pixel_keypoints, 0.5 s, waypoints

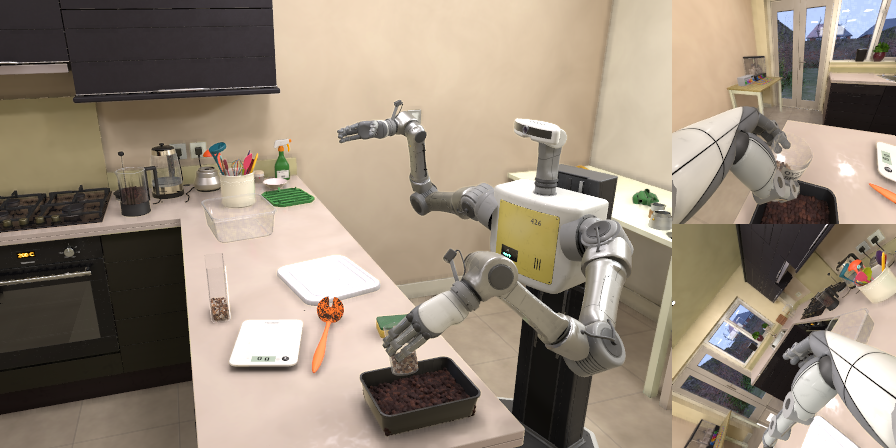R 71 -322 1941, -47 37 -80, -87 -5 49, 104, tips 9 -10 133, 25 112 135, 7 113 135, -11 113 131. L 128 238 1107, -49 68 55, 64 -14 75, 49, tips 13 -16 134, 25 -80 135, 6 -82 135, -11 -79 131. Base. Camera 791, -2 -94 -34

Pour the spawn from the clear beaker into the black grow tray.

R533352500534362500504364500r500500500 L643595505623667477610676486t501481497i499511498m500505499r501502499 B500500500
